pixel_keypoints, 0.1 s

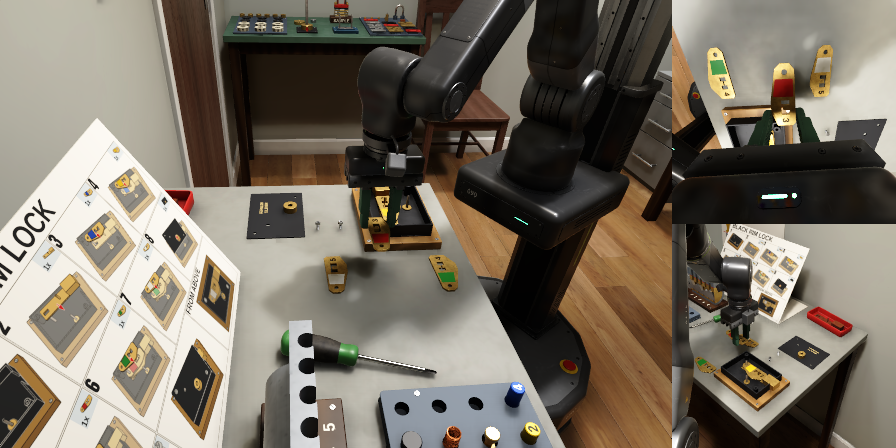R 68 -8 725, -4 81 58, -99 4 -12, 33. Base. Camera 489, 3 -81 -58

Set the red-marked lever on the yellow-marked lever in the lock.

R553362548558459543532461544
